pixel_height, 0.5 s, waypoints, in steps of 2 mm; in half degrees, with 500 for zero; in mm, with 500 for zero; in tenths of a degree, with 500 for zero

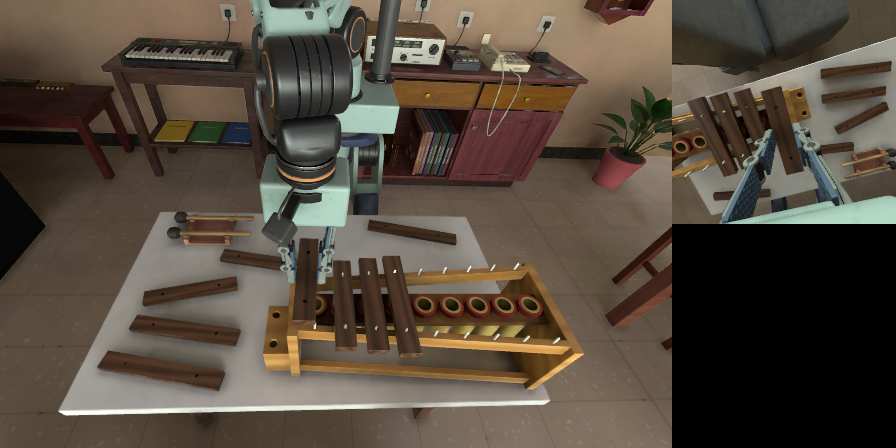R -23 390 292, -1 100 1, -100 -1 -1, 31. Base. Camera 1376, 4 71 71, 100 -5 0

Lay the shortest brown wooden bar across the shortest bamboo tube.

R315284478499497500492 B500500500
